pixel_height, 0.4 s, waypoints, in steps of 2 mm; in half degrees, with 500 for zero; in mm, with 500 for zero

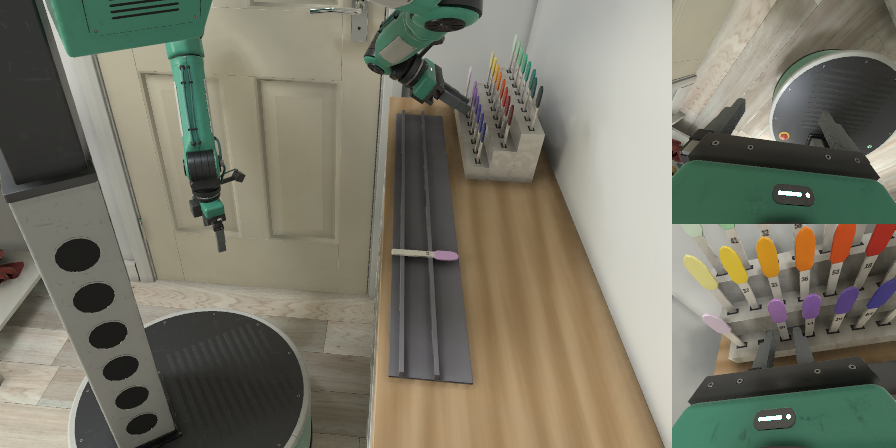R 284 517 1080, 85 52 -9, -10 0 -99, 27. L -308 887 1078, 0 100 0, 47 0 -88, 110. Camera 1412, 1 62 78, 100 -1 0

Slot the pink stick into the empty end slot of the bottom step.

R438100458503500529500 L213233263500500500500
